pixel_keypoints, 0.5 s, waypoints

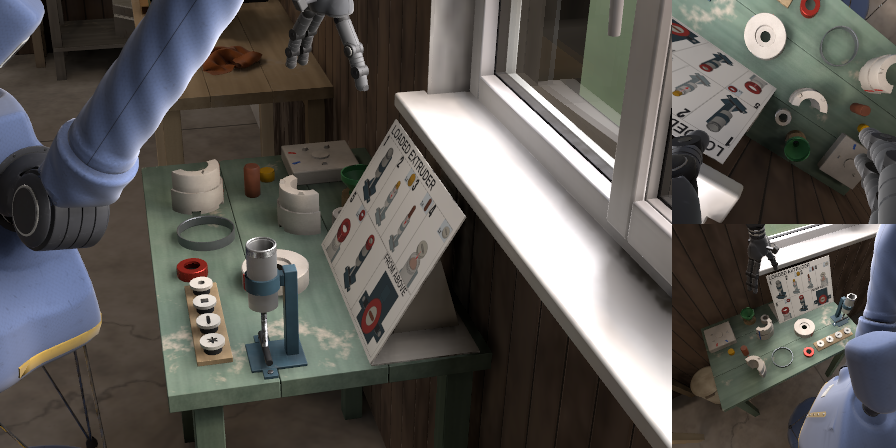R -15 -297 1910, 0 88 47, -68 -34 64, 152, tips 0 -92 177, 15 90 178, -15 90 178. Base. Camera 990, 0 -88 -47

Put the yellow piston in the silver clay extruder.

R489171500520281500460249500 B433576536
